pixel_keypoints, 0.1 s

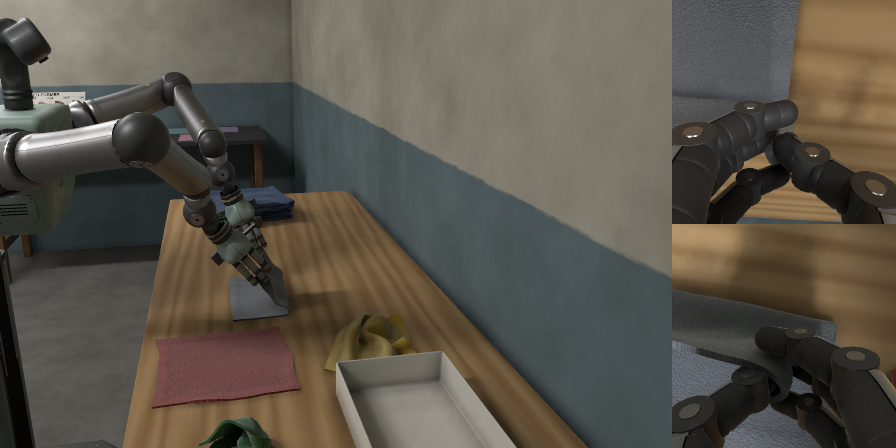R -188 128 1560, 55 68 49, 44 27 -86, 0, tips 0 -8 145, 23 -7 143, 0 9 149, -23 -4 143. L -227 63 1775, 37 86 34, -20 -28 94, 0, tips 0 2 142, 23 -1 143, 0 -16 148, -23 -2 144. Base. Camera 674, 0 -96 -29

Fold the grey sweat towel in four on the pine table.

R389536501t500517491i500500500m500485494r500499499 L398484501416538499415540503t500494497i500500500m500514495r500500500 B500500500
